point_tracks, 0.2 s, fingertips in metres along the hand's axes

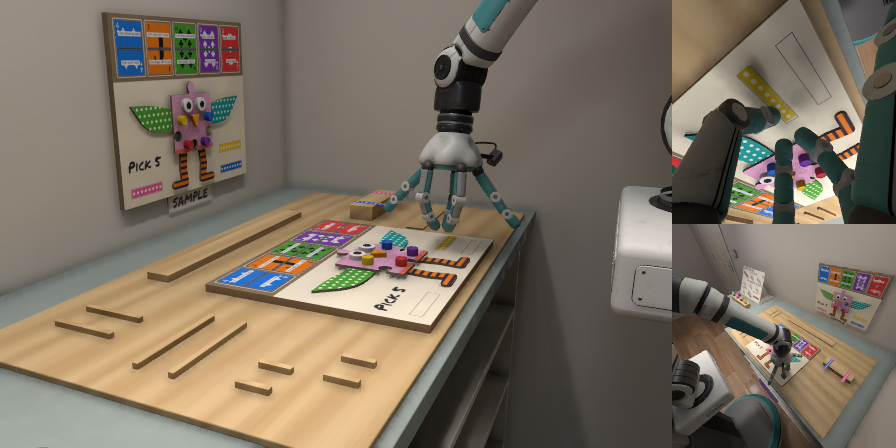R 182 -3 1039, -9 99 8, -41 3 -91, 22, tips 0 -19 147, 109 -35 133, 11 15 146, -11 15 146, -113 -37 129. Base. Camera 336, 0 -96 -27
0: (451.0, 149.7, 1.030)
1: (446.7, 221.0, 1.058)
2: (440.6, 221.7, 1.020)
3 thumb: (0.000, -0.019, 0.147)
4 index: (0.109, -0.035, 0.133)
5 middle: (0.011, 0.015, 0.146)
6 ring: (-0.011, 0.015, 0.146)
7 little: (-0.113, -0.037, 0.129)
base: (0.000, 0.000, 0.000)

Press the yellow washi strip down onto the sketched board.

0: (448.1, 156.7, 1.015)
1: (442.6, 229.5, 1.038)
2: (436.5, 229.2, 0.999)
4 index: (0.112, -0.036, 0.129)
7 little: (-0.113, -0.036, 0.129)
